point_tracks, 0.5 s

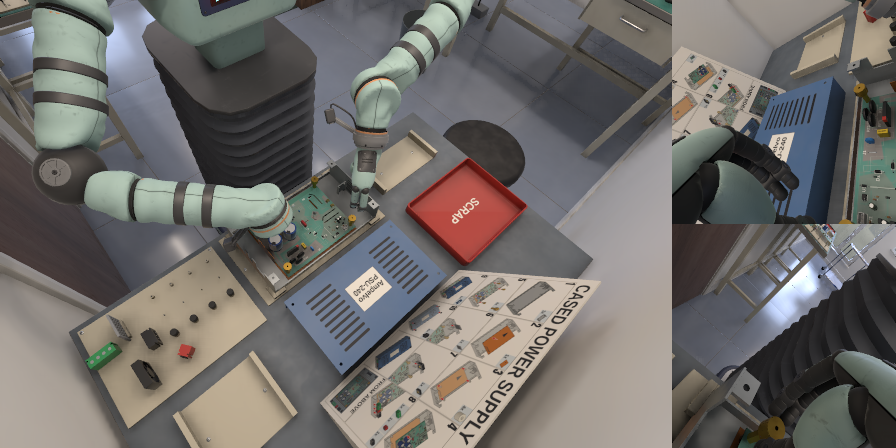R -194 -7 763, -7 47 88, -55 -76 36, 20, tips 11 22 105, 17 54 106, 3 55 105. L 41 -55 711, -9 48 87, 0 -88 48, 23, tips 13 -21 105, 18 -56 105, 4 -57 106. Base. Camera 731, 8 -47 -88
0: (237.7, 189.5, 0.657)
1: (251.5, 226.7, 0.756)
2: (243.2, 213.0, 0.770)
3: (0.011, 0.022, 0.105)
4: (0.017, 0.054, 0.106)
5: (0.003, 0.055, 0.105)
10: (364.0, 158.7, 0.607)
11: (354.5, 187.4, 0.722)
12: (355.0, 205.1, 0.701)
13: (0.013, -0.021, 0.105)
14: (0.018, -0.056, 0.105)
15: (0.004, -0.057, 0.106)
base: (0.000, 0.000, 0.000)

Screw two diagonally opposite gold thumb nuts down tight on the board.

0: (238.7, 190.3, 0.659)
1: (253.9, 225.9, 0.759)
2: (241.6, 215.0, 0.769)
3: (0.012, 0.023, 0.105)
10: (360.3, 176.0, 0.651)
11: (351.8, 201.9, 0.764)
12: (352.2, 215.8, 0.747)
13: (0.013, -0.024, 0.104)
15: (0.004, -0.056, 0.104)
